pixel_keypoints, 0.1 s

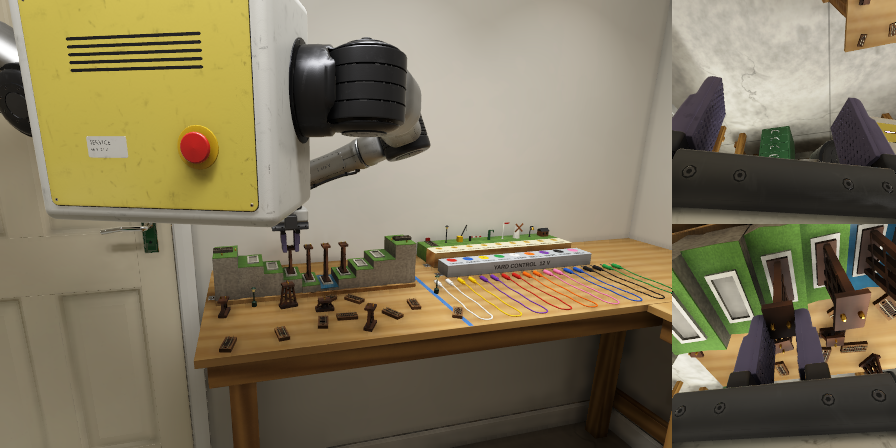R -123 60 1075, 1 97 23, 97 -6 21, 21. L -555 -365 844, 0 97 24, 99 4 -16, 94. Base. Camera 444, 0 -97 -24

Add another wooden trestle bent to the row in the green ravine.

R452467500444533499463531501 B500500500
